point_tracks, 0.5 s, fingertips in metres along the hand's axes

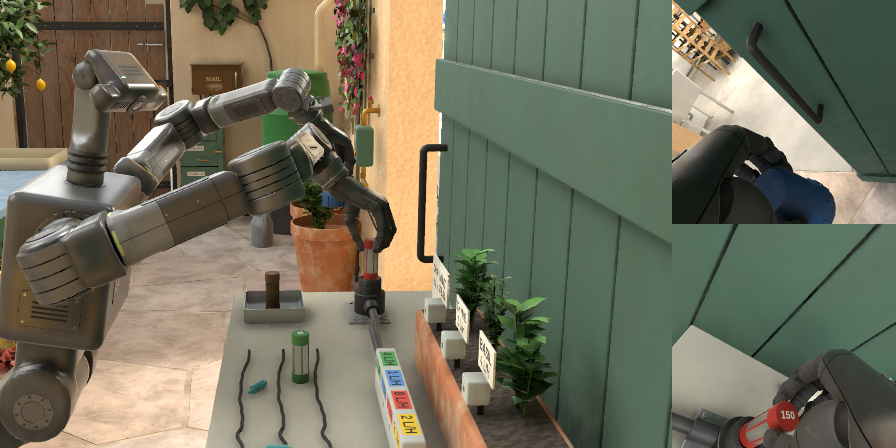R 66 39 1608, 7 97 22, 99 -5 -11, 19, tips 16 30 124, 21 65 125, 4 63 125, -12 59 122, -28 60 109. L -4 -106 1874, -1 97 23, -80 13 -59, 40, tips 16 -19 124, 21 -74 125, 4 -75 126, -13 -68 121, -27 -70 109. Base. Camera 548, 0 -97 -23
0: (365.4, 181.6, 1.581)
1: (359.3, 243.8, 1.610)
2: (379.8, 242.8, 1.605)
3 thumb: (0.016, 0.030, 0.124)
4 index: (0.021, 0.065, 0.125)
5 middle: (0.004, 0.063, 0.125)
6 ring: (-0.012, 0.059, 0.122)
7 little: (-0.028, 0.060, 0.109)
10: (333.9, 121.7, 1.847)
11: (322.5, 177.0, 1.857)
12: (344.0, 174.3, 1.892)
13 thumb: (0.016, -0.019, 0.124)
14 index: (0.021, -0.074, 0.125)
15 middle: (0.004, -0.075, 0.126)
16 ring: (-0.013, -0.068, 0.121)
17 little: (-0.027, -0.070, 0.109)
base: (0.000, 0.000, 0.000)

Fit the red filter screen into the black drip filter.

0: (365.2, 198.4, 1.588)
1: (362.9, 259.9, 1.617)
2: (375.6, 259.3, 1.614)
3 thumb: (0.020, 0.061, 0.111)
4 index: (0.020, 0.045, 0.118)
5 middle: (0.005, 0.052, 0.121)
6 ring: (-0.012, 0.058, 0.122)
10: (333.8, 121.6, 1.847)
11: (325.1, 176.5, 1.861)
12: (341.3, 174.5, 1.888)
13 thumb: (0.018, -0.040, 0.119)
14 index: (0.021, -0.061, 0.123)
15 middle: (0.004, -0.067, 0.124)
